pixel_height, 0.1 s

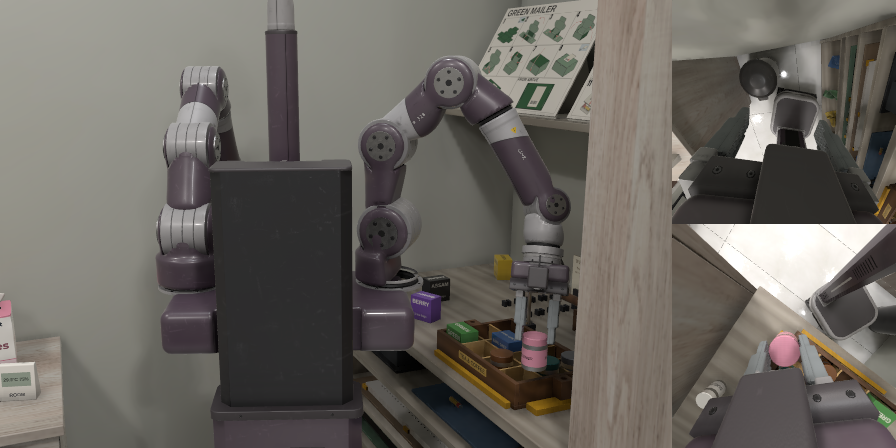R 336 464 1164, -13 94 -32, -93 0 38, 42. L -260 472 1695, 0 100 0, 100 0 2, 94. Base. Camera 605, 0 22 97, 100 1 0

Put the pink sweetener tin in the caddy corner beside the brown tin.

R524328138501502501496 L230258133500500500500 B500500500
